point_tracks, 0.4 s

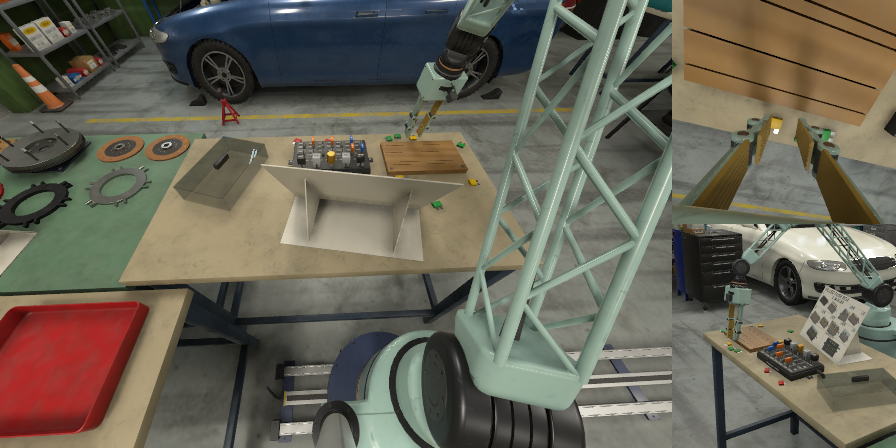R 323 -385 917, -10 40 91, -98 13 -16, 42. Camera 583, 0 -58 -82
0: (428.0, 102.9, 0.808)
1: (420.9, 128.5, 0.922)
2: (406.9, 129.4, 0.912)

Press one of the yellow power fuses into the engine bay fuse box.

0: (427.1, 103.5, 0.818)
1: (423.2, 129.5, 0.928)
2: (408.5, 130.1, 0.925)
